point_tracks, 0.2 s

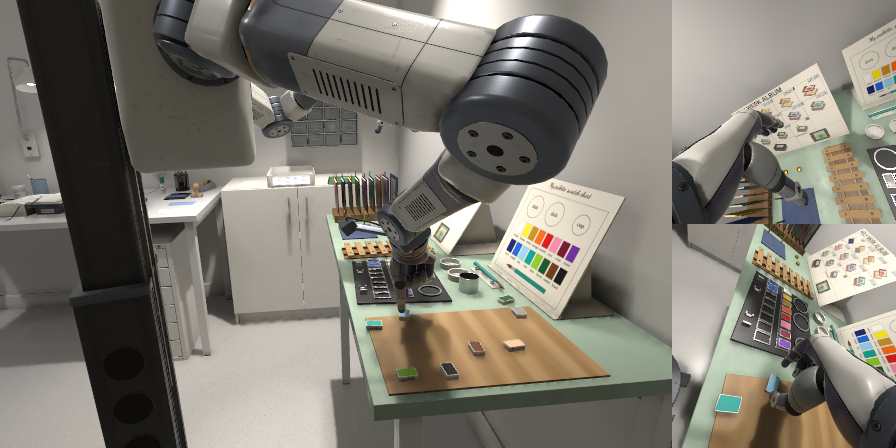R 132 145 766, 3 96 28, 29 -27 92, 25, tips 15 19 124, 15 75 125, 7 43 74, -10 40 66, -22 38 59. L 170 -263 1075, 3 96 28, -94 12 -32, 96, tips 15 12 123, 21 -106 124, 4 -106 125, -13 -107 122, -28 -104 102. Base. Camera 398, -3 -96 -28
0: (403.6, 239.1, 0.733)
1: (401.0, 302.6, 0.745)
2: (404.0, 292.2, 0.787)
3: (0.015, 0.019, 0.124)
4: (0.015, 0.075, 0.125)
5: (0.007, 0.043, 0.074)
6: (-0.010, 0.040, 0.066)
7: (-0.022, 0.038, 0.059)
10: (397.5, 80.9, 1.042)
11: (377.8, 128.2, 1.057)
12: (415.4, 126.4, 1.094)
13: (0.015, 0.012, 0.123)
14: (0.021, -0.106, 0.124)
15: (0.004, -0.106, 0.125)
16: (-0.013, -0.107, 0.122)
17: (-0.028, -0.104, 0.102)
base: (0.000, 0.000, 0.000)

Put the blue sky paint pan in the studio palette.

0: (405.0, 245.0, 0.731)
1: (403.1, 308.6, 0.743)
2: (404.6, 297.9, 0.785)
3: (0.015, 0.018, 0.124)
4: (0.015, 0.074, 0.125)
5: (0.007, 0.044, 0.074)
7: (-0.021, 0.039, 0.059)
10: (397.6, 81.1, 1.043)
11: (377.8, 128.4, 1.057)
12: (415.4, 126.5, 1.094)
